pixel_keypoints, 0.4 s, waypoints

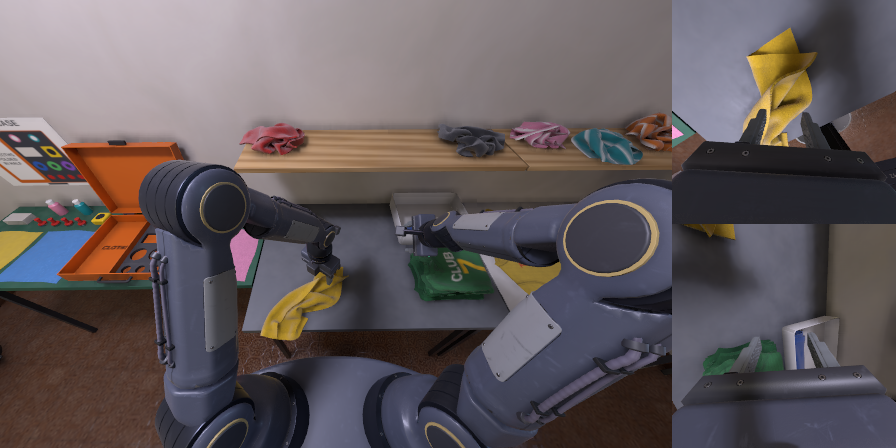R 228 43 702, -11 12 99, -1 -99 12, 66. L -45 168 724, 0 67 74, 81 44 -39, 50. Base. Head 0 48. Camera 771, 0 -67 -74

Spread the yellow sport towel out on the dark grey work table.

R591515500 L496537525501580511493556531 B500500500 E501500
